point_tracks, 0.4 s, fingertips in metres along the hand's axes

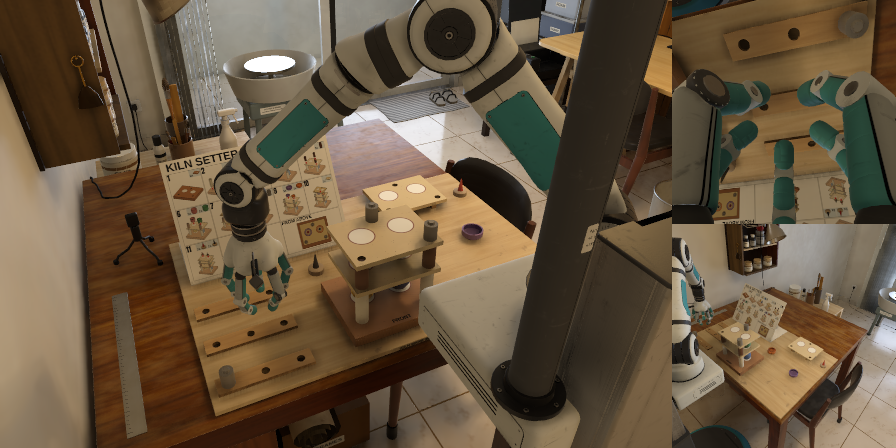R -142 137 1006, 5 82 57, -73 -36 58, 45, tips 0 -31 147, 29 -10 146, 18 25 146, -18 25 147, -30 -10 147. Base. Camera 860, -4 -82 -57
0: (251.2, 244.9, 0.937)
1: (271.4, 303.4, 0.987)
2: (248.9, 288.2, 1.024)
3 thumb: (0.000, -0.031, 0.147)
4 index: (0.029, -0.010, 0.146)
5 middle: (0.018, 0.025, 0.146)
6 ring: (-0.018, 0.025, 0.147)
7 little: (-0.030, -0.010, 0.147)
base: (0.000, 0.000, 0.000)

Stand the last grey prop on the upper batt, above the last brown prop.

0: (216.4, 290.8, 0.922)
1: (238.2, 348.0, 0.971)
2: (216.6, 331.0, 1.009)
3 thumb: (0.000, -0.031, 0.146)
6 ring: (-0.018, 0.024, 0.147)
7 little: (-0.029, -0.010, 0.147)
